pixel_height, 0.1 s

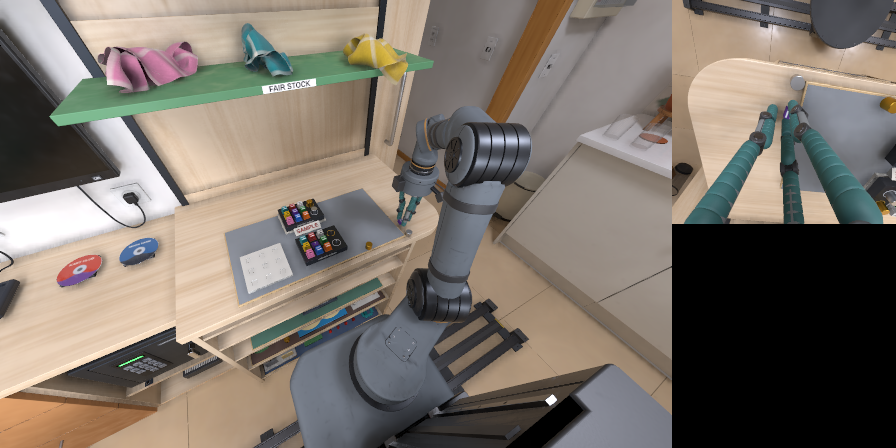R 232 551 526, 0 100 0, -21 0 -98, 20. Base. Head -24 48. Camera 581, 0 74 67, 100 0 0

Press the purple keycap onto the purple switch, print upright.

R399218036500500500489 B500500500
